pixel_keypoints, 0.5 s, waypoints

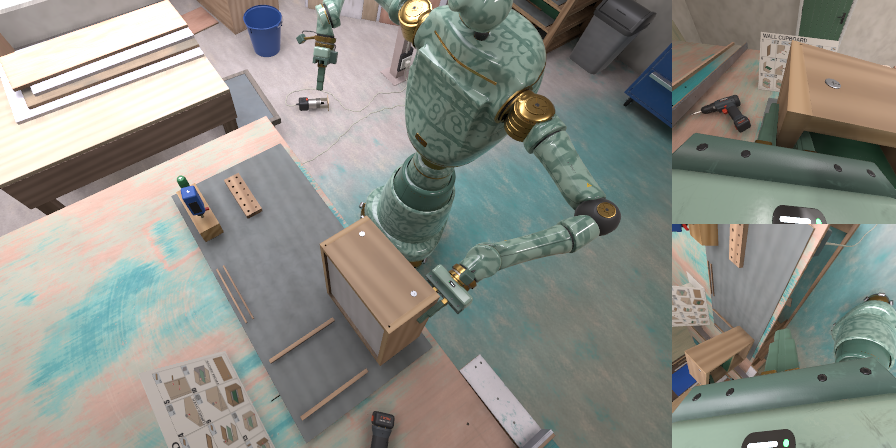R -54 -465 1234, -14 86 48, 14 -46 87, 0. L 198 218 880, -78 63 -2, -56 -68 47, 16. Base. Camera 1183, 4 -45 -89

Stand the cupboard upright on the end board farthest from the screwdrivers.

R487236501 L623603510582643508587654518 B500500500
